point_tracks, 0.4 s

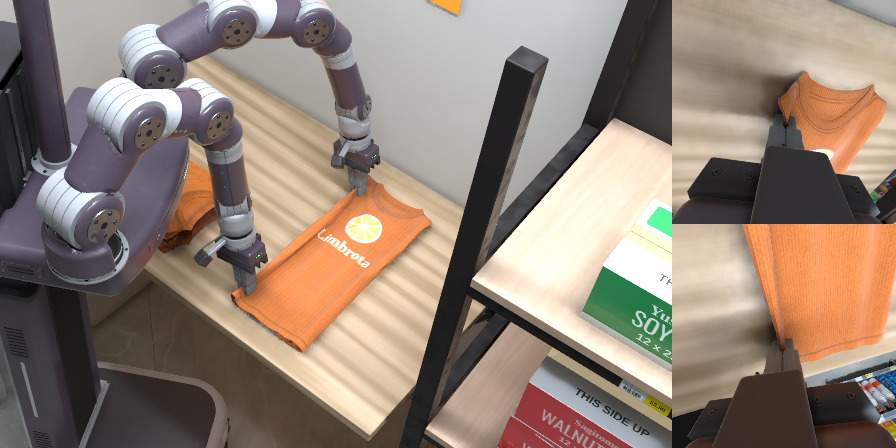R -181 127 1906, 6 77 63, 79 34 -50, 5. L 52 -82 2129, 7 77 64, 79 35 -50, 5. Base. Camera 1519, 9 -68 -73
0: (238.5, 240.6, 1.830)
1: (241.5, 283.0, 1.912)
2: (250.7, 287.7, 1.900)
10: (355.0, 143.7, 2.052)
11: (362.2, 188.8, 2.122)
12: (353.4, 185.2, 2.135)
base: (0.000, 0.000, 0.000)

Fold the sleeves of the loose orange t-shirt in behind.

0: (237.1, 239.8, 1.831)
1: (238.9, 281.5, 1.915)
2: (250.3, 287.3, 1.899)
10: (353.6, 143.1, 2.053)
11: (362.0, 188.6, 2.122)
12: (351.0, 184.1, 2.137)
